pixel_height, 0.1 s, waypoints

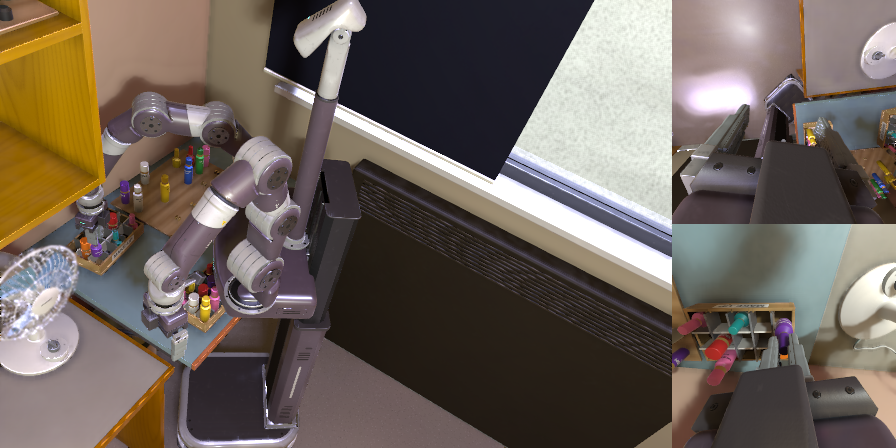R -443 1285 1114, -1 100 0, -19 0 -98, 15. L -147 1072 675, -1 100 -1, -68 0 73, 94. Base. Camera 1426, 15 69 71, 98 -21 0

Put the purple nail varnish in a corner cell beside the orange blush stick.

R096245105500500500494 L164336355499501500500 B500501500
